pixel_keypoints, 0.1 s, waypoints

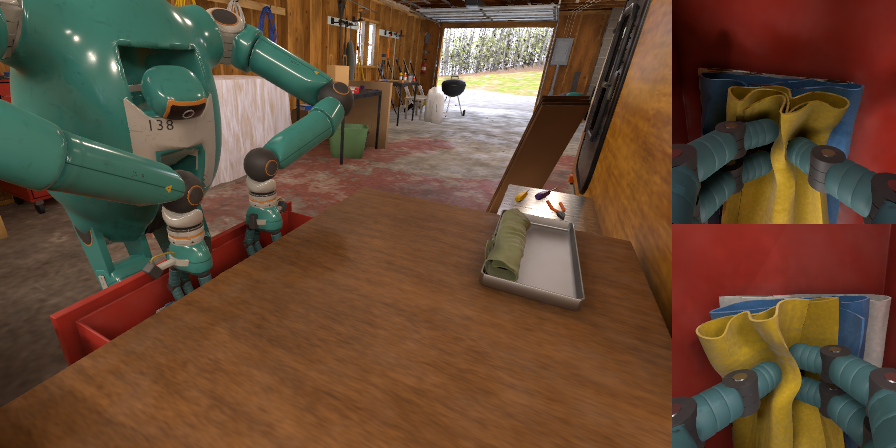R -268 159 695, -4 91 41, -87 -24 44, 3, tips 0 -10 142, 12 10 144, -12 10 144. L -165 89 857, -3 91 41, 87 23 -44, 6, tips 0 10 142, 12 -12 144, -12 -14 145. Base. Camera 1138, 3 -91 -41

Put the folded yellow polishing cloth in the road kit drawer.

R353540500367626497355617503t500495503i500503502m500503502 L428485500435557498424551502t500505503i500497503m500499501 B500500500
